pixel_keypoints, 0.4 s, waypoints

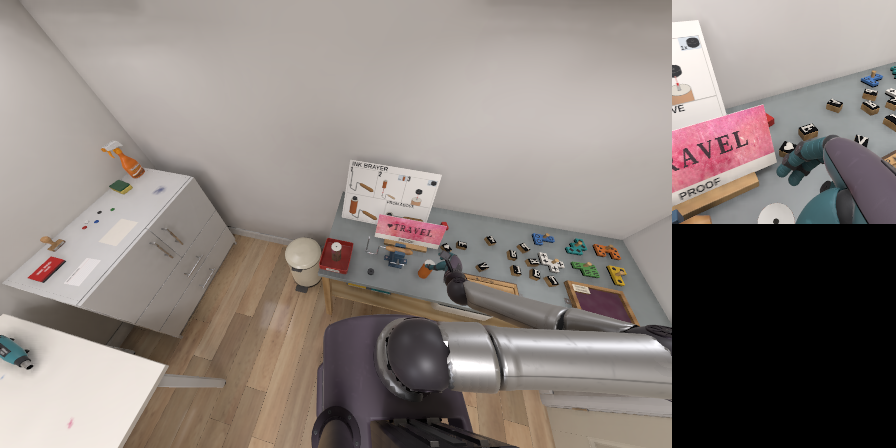R 390 146 893, -32 6 95, 85 -43 31, 63, tips 15 8 124, 24 86 126, 6 86 126, -10 40 66, -22 39 59. Camera 961, 0 -58 -81

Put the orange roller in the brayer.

R623564522590565519605550519t500500500i500500500m500500500r500500500l500500500
